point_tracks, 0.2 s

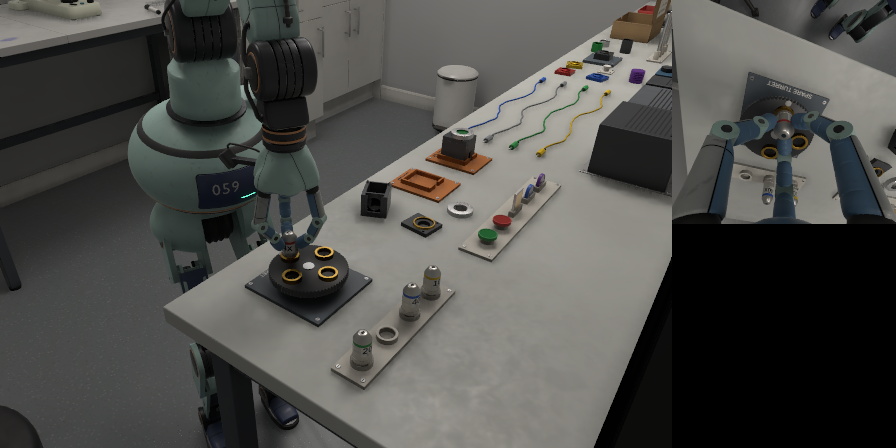R -70 20 836, 0 85 52, 75 -34 56, 20, tips 0 -18 146, 16 8 146, -15 9 146. Base. Camera 529, 0 -85 -53
0: (284.8, 163.0, 0.774)
1: (277.4, 240.9, 0.825)
2: (298.7, 231.5, 0.848)
3: (0.000, -0.018, 0.146)
4: (0.016, 0.008, 0.146)
5: (-0.015, 0.009, 0.146)
base: (0.000, 0.000, 0.000)

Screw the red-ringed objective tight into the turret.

0: (285.0, 162.5, 0.773)
1: (280.0, 236.7, 0.833)
2: (296.2, 234.6, 0.839)
3: (0.000, -0.009, 0.142)
4: (0.005, 0.003, 0.140)
5: (-0.004, 0.002, 0.140)
